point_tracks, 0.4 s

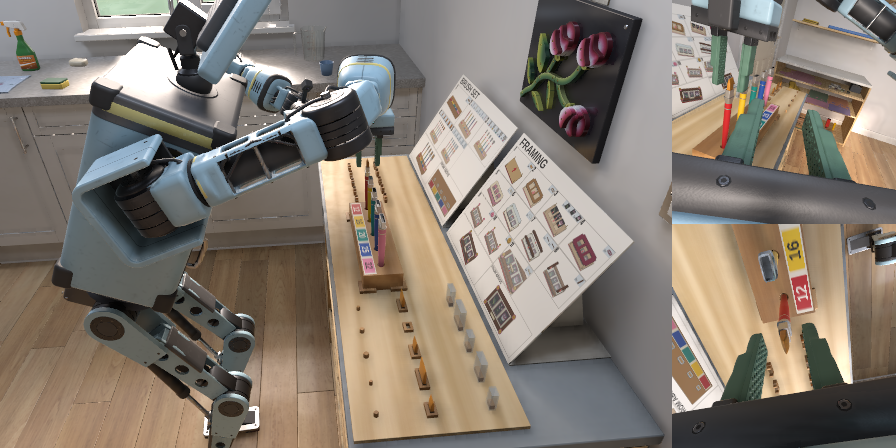R 77 -152 1174, 2 83 56, -100 6 -5, 33. L -51 -240 1259, 33 48 -81, -94 20 -26, 36. Base. Camera 1559, -2 -83 -55
0: (367.9, 111.8, 1.107)
1: (377.9, 159.0, 1.176)
2: (356.0, 160.2, 1.173)
10: (302.5, 115.4, 1.356)
11: (304.9, 131.2, 1.252)
12: (325.5, 128.1, 1.267)
base: (0.000, 0.000, 0.000)

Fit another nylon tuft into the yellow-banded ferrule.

0: (369.4, 104.4, 1.081)
1: (379.6, 153.2, 1.150)
2: (357.3, 154.4, 1.147)
10: (302.5, 115.5, 1.356)
11: (304.9, 131.3, 1.252)
12: (325.5, 128.2, 1.266)
